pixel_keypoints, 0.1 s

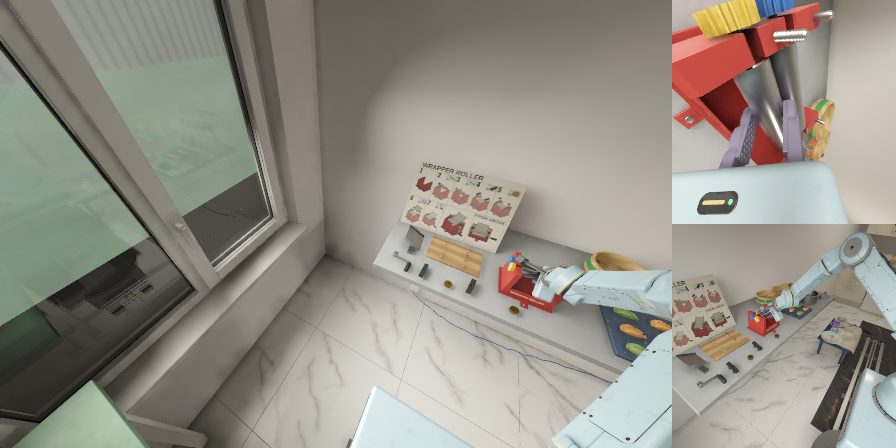R 695 165 761, 38 3 92, 31 -94 -10, 30. Base. Camera 749, 0 -74 -67

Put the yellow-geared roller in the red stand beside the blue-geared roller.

R721581501698583501705559500 B500500500
